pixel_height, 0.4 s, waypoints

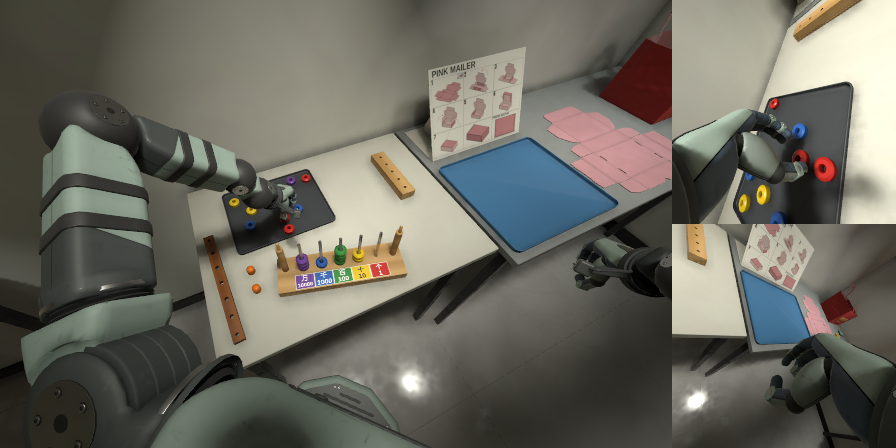R 438 457 215, 0 100 0, 48 0 88, 9, tips 15 24 91, 15 55 91, 5 37 62, -9 34 55. L -138 621 490, -1 100 0, -22 0 -98, 38, tips 12 -14 104, 20 -64 105, 5 -65 106, -8 -34 55. Base. Head 21 54. Camera 693, 0 81 58, 100 0 0

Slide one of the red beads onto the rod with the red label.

R577272237t500500500i500500500m500500499r500500500 L282212041500500500499t500500500i500500500m500501500r500500500 B500500500 E499500
